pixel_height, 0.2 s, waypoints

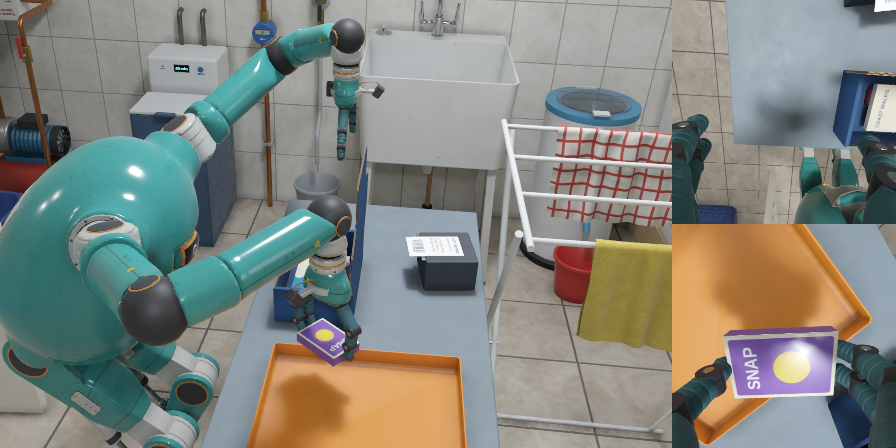R -2 797 960, 0 100 0, -71 0 71, 85, tips 0 -53 146, 12 49 147, -12 49 147. L 31 667 1492, 0 100 0, -11 0 -99, 126, tips 0 75 145, 12 -74 147, -12 -74 147. Base. Camera 902, 1 51 86, 100 -2 0

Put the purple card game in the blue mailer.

R317316113501519500485t500533496i500471497m500473497 L343138235
